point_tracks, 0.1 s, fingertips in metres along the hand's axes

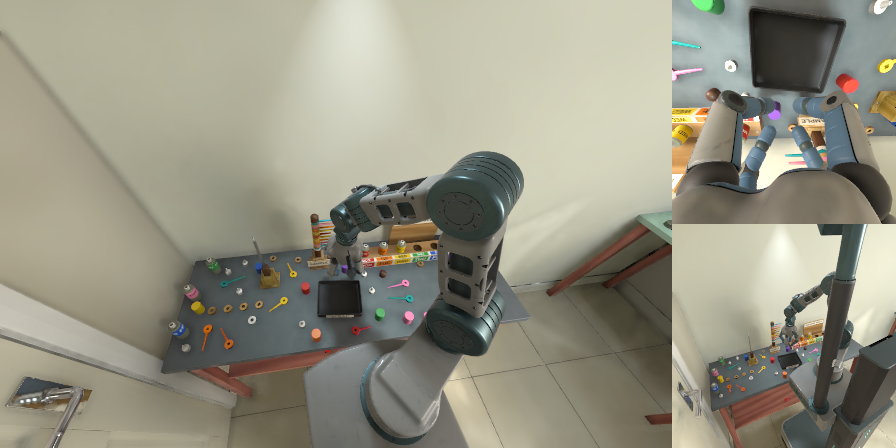R 23 134 774, -3 60 80, -79 -51 35, 40, tips 0 -29 157, 29 0 158, 0 30 157, -29 0 158. Base. Camera 789, 0 -68 -73
0: (344.3, 244.4, 0.679)
1: (349.4, 269.0, 0.764)
2: (334.8, 258.6, 0.785)
3 thumb: (0.000, -0.029, 0.157)
4 index: (0.029, 0.000, 0.158)
5 middle: (0.000, 0.030, 0.157)
6 ring: (-0.029, 0.000, 0.158)
base: (0.000, 0.000, 0.000)

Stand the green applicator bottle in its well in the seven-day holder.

0: (326.4, 250.2, 0.664)
1: (333.2, 274.3, 0.750)
2: (318.8, 263.5, 0.770)
6 ring: (-0.030, 0.000, 0.158)
